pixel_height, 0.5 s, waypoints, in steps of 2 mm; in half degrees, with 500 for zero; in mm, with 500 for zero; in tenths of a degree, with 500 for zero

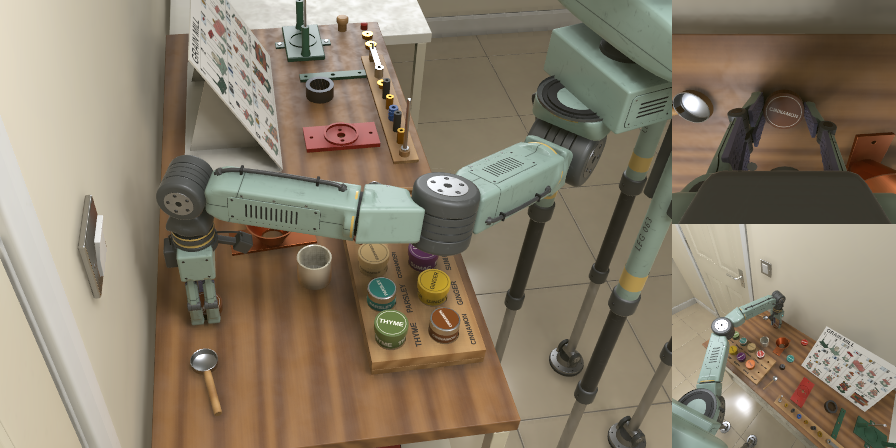R -204 947 799, 0 100 1, -14 -1 99, 51. Base. Camera 1817, 1 70 72, 100 -1 0

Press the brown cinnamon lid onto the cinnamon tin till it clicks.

R204294442500500500490
